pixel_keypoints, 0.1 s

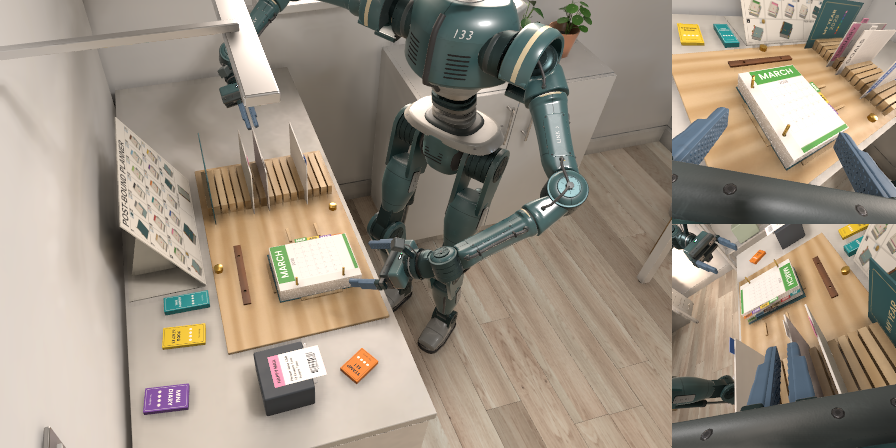R -231 -274 1605, 31 94 -13, -95 31 3, 9. L 68 92 1374, -80 3 60, 41 -70 59, 110. Base. Camera 1199, 2 -70 -72

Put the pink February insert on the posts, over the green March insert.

R397284522414342529401346526 L572558500 B500500500
